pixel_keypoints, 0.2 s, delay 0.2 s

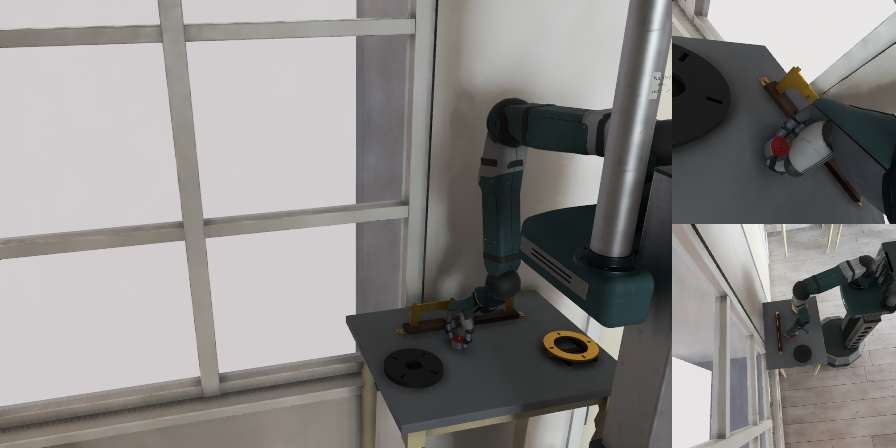R 307 287 1516, 1 92 38, -46 -33 82, 32, tips 15 24 124, 21 71 125, 4 71 125. Camera 863, -1 -93 -38

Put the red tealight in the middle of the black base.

R624605499626674503617663496t500506499i500496499m500496499
